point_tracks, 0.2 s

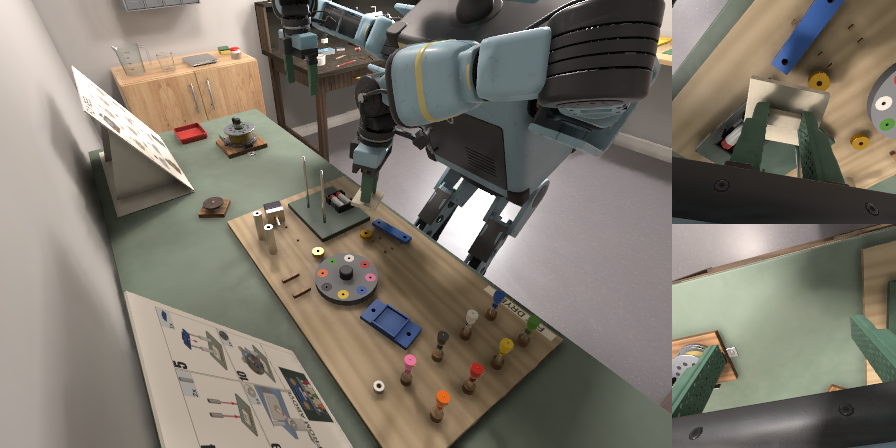R -90 -367 899, 3 77 64, 55 52 -65, 110. L 69 -67 730, -4 76 65, -39 59 -71, 27. Base. Camera 522, -3 -77 -64
0: (296.1, 31.1, 0.822)
1: (288.9, 76.6, 0.941)
2: (313.3, 89.5, 0.856)
10: (374.3, 139.5, 0.652)
11: (364.0, 197.2, 0.713)
12: (371.1, 185.7, 0.747)
base: (0.000, 0.000, 0.000)

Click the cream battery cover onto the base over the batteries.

10: (363.2, 136.3, 0.673)
11: (357.0, 189.5, 0.744)
12: (356.8, 184.2, 0.759)
